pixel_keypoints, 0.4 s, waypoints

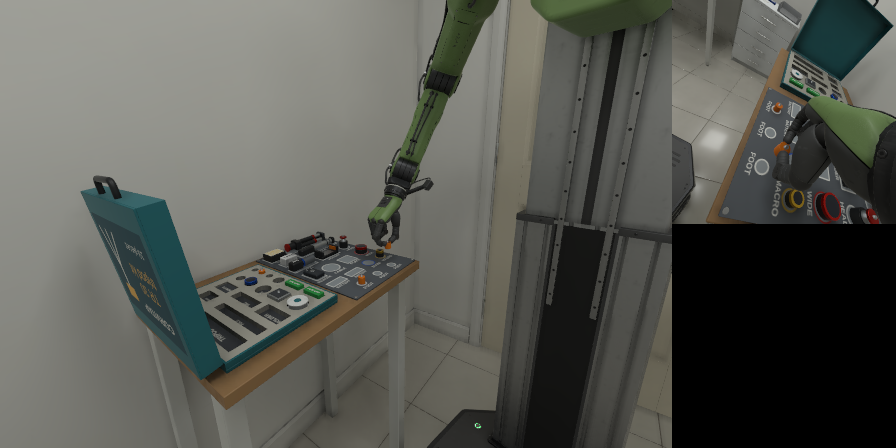R 142 61 847, 8 97 23, -78 21 -59, 5, tips 18 32 107, 18 60 108, 7 45 63, -10 43 56. Base. Camera 1159, -6 -96 -27

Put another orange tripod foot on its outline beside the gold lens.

R547468500551530497547533503t500508496i502490495m500499501r500500500 B468499524
